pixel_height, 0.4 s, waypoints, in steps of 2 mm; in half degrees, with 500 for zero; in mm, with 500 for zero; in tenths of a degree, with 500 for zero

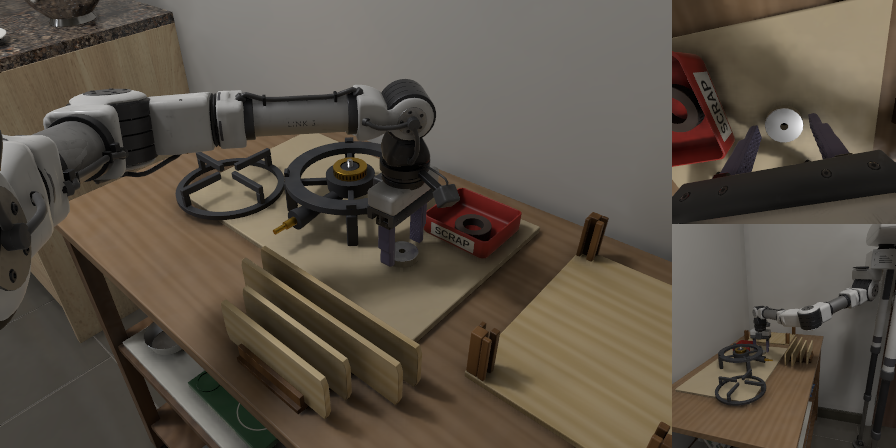R 75 533 669, 0 100 -1, -67 -1 -74, 64. Base. Camera 1329, -3 59 81, 100 5 0

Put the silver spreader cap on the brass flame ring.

R401249394500500500460 B500500500
